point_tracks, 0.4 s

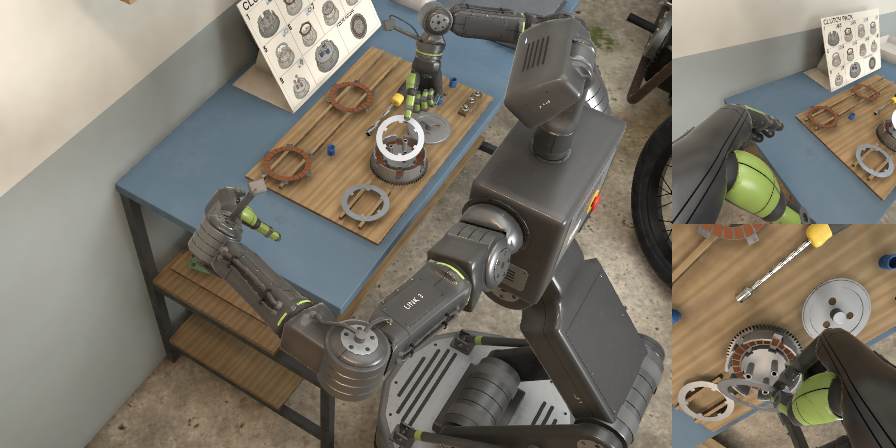R 163 -243 1882, -29 94 -18, 16 23 96, 0, tips 15 41 124, 17 52 125, 6 45 63, -10 42 56, -22 42 51. L -143 -16 1490, 50 18 85, 61 63 -49, 96, tips 15 12 123, 21 -106 124, 4 -106 125, -13 -107 122, -28 -104 102. Base. Camera 1434, 1 -63 -78
0: (421.4, 67.2, 1.903)
1: (406.8, 113.9, 1.872)
2: (407.5, 117.0, 1.891)
3: (0.015, 0.041, 0.124)
4: (0.017, 0.052, 0.125)
5: (0.006, 0.045, 0.063)
6: (-0.010, 0.042, 0.056)
7: (-0.022, 0.042, 0.051)
10: (213.5, 200.6, 1.388)
11: (273.6, 234.6, 1.462)
12: (237.3, 194.4, 1.518)
13: (0.015, 0.012, 0.123)
14: (0.021, -0.106, 0.124)
15: (0.004, -0.106, 0.125)
16: (-0.013, -0.107, 0.122)
17: (-0.028, -0.104, 0.102)
base: (0.000, 0.000, 0.000)

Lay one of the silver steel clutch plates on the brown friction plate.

0: (419.4, 70.4, 1.906)
1: (405.6, 118.0, 1.879)
2: (407.2, 120.9, 1.899)
3: (0.017, 0.061, 0.115)
4: (0.020, 0.031, 0.115)
7: (-0.022, 0.042, 0.050)
10: (213.6, 200.7, 1.388)
11: (273.8, 234.6, 1.462)
12: (237.5, 194.4, 1.518)
